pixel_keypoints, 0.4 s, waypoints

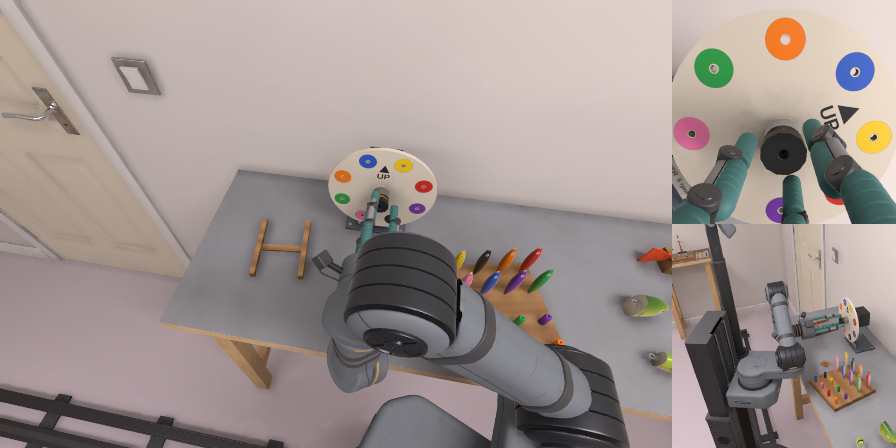R 87 -31 658, 19 -78 60, -36 -62 -69, 45. Base. Camera 668, 0 -61 -79

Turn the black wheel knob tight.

R535550500544480476540471527 B500500500
